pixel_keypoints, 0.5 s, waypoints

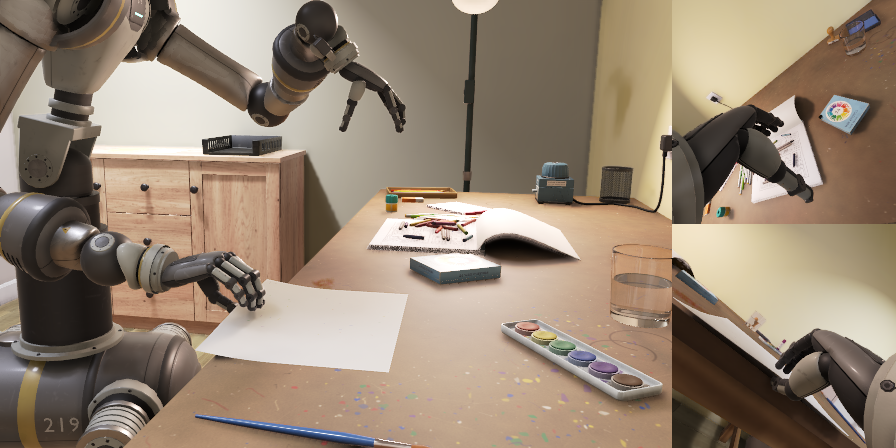R -113 108 839, 69 73 -1, 70 -66 -28, 12, tips 13 29 103, 18 52 105, 3 54 105, -10 52 102, -23 54 92. L 63 -172 1123, -1 98 19, -100 0 -5, 81, tips 13 10 103, 18 -89 104, 3 -90 105, -11 -90 102, -24 -88 86. Camera 1031, 1 -98 -19

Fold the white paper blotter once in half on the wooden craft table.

R353520500410625498420611502t501510498i499494499m500495499r500495500l500495500 L536249500506353500563353501
